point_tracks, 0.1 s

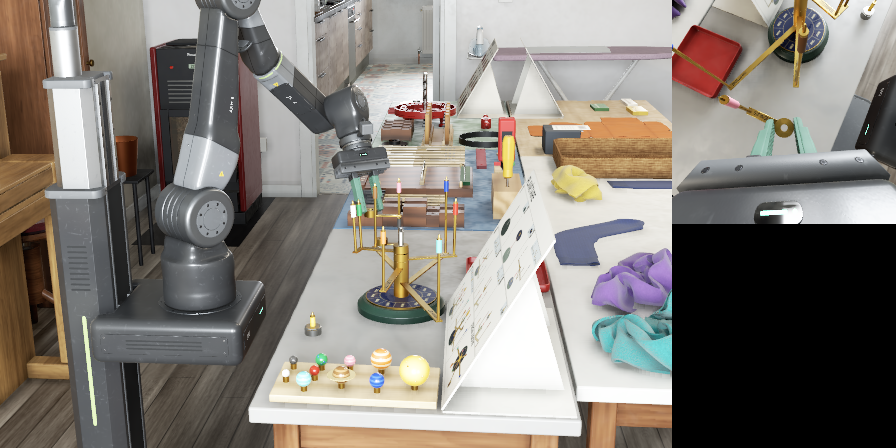R 72 -37 1983, 21 96 -20, -93 13 -36, 27. Camera 1435, -2 -96 -28
0: (357.2, 151.2, 2.006)
1: (379.8, 204.0, 1.991)
2: (359.2, 206.8, 1.974)

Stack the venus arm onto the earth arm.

0: (360.2, 129.4, 1.984)
1: (378.3, 183.3, 1.962)
2: (362.2, 184.9, 1.952)
